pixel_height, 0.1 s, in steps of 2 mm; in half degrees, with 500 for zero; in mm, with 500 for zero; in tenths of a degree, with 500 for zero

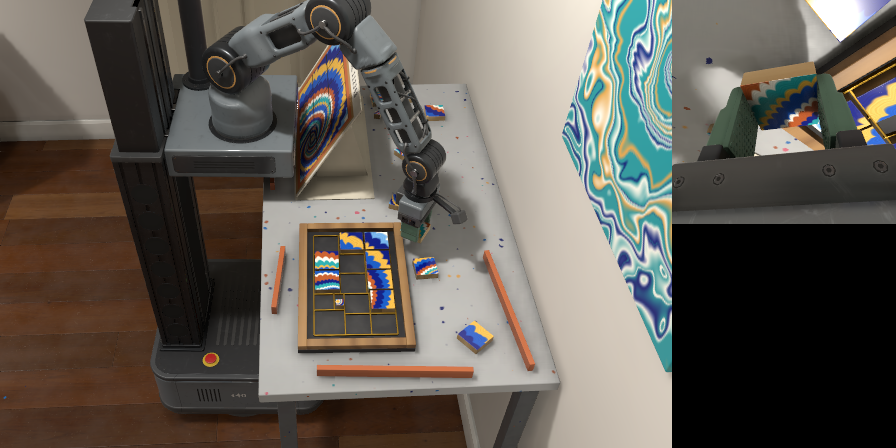R 190 1124 1096, 0 100 1, -50 1 -87, 50. Base. Camera 2007, 1 71 70, 100 -1 0

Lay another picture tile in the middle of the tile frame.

R395239442500479501494 B500500500
